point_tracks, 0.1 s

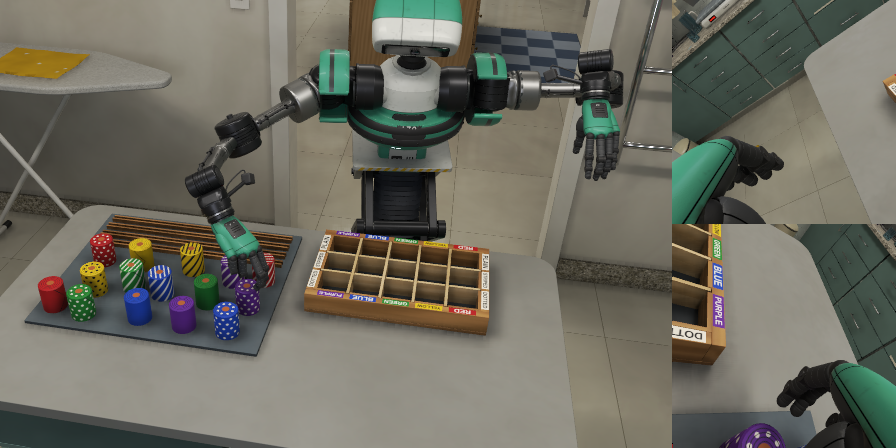R -192 109 1552, -2 83 55, 72 40 -57, 69, tips 15 5 124, 24 88 125, 6 89 125, -10 40 66, -21 39 60. L 559 -141 1621, -2 83 55, 0 -55 83, 96, tips 15 12 123, 21 -106 124, 4 -106 125, -13 -107 122, -28 -104 102. Base. Camera 1057, 2 -83 -55
0: (243.3, 227.4, 1.486)
1: (233.0, 264.7, 1.578)
2: (259.6, 282.7, 1.527)
3: (0.015, 0.005, 0.124)
4: (0.024, 0.088, 0.125)
5: (0.006, 0.089, 0.125)
6: (-0.010, 0.040, 0.066)
7: (-0.021, 0.039, 0.060)
10: (594.6, 111.4, 1.555)
11: (575.6, 148.3, 1.669)
12: (590.4, 173.0, 1.573)
13: (0.015, 0.012, 0.123)
14: (0.021, -0.106, 0.124)
15: (0.004, -0.106, 0.125)
16: (-0.013, -0.107, 0.122)
17: (-0.028, -0.104, 0.102)
base: (0.000, 0.000, 0.000)

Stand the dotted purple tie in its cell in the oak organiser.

0: (243.3, 234.9, 1.496)
1: (234.4, 272.5, 1.585)
2: (257.9, 288.6, 1.539)
3: (0.015, 0.010, 0.124)
4: (0.024, 0.083, 0.125)
5: (0.006, 0.084, 0.125)
7: (-0.020, 0.039, 0.060)
10: (594.5, 111.4, 1.554)
11: (575.6, 148.4, 1.669)
12: (590.3, 173.1, 1.572)
